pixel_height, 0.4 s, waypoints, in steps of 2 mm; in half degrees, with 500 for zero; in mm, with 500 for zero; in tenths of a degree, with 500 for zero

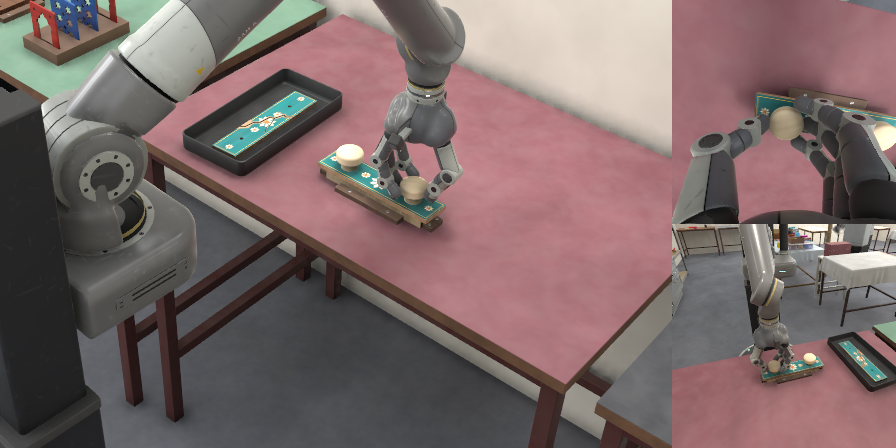R 169 1120 1495, 0 100 0, -83 -1 55, 42, tips 0 -30 175, 30 21 176, 0 35 179, -30 22 176. Base. Camera 1988, 2 63 78, 100 -3 0

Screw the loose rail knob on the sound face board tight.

R414183434499604500486t500503499i500505501m500490498r500505501 B500500500
